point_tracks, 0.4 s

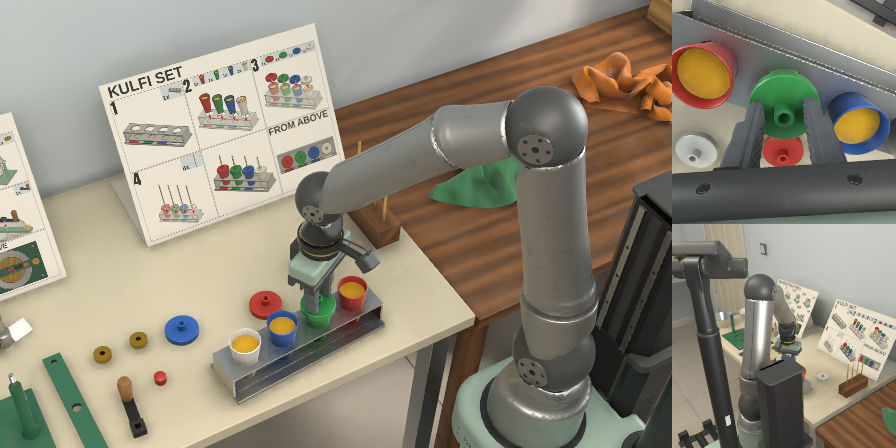R -28 118 1543, -4 69 72, -50 61 -61, 30. Base. Camera 1299, 4 -69 -72
0: (319.1, 245.8, 1.457)
1: (325.3, 286.4, 1.558)
2: (309.3, 306.8, 1.528)
base: (0.000, 0.000, 0.000)

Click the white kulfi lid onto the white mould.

0: (317.6, 214.4, 1.452)
1: (323.8, 257.2, 1.553)
2: (307.7, 277.0, 1.523)
